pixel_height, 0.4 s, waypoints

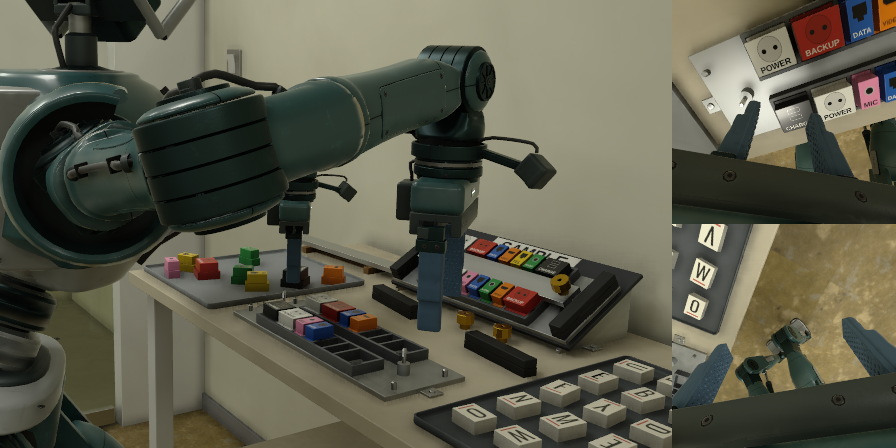R 108 223 767, 0 100 0, -29 0 -96, 110. L -59 341 1312, -1 100 0, 1 0 -100, 47. Base. Camera 435, 1 19 98, 100 -3 0

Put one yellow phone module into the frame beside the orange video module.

R440299212501500500500 L274256094501411500500 B500500500
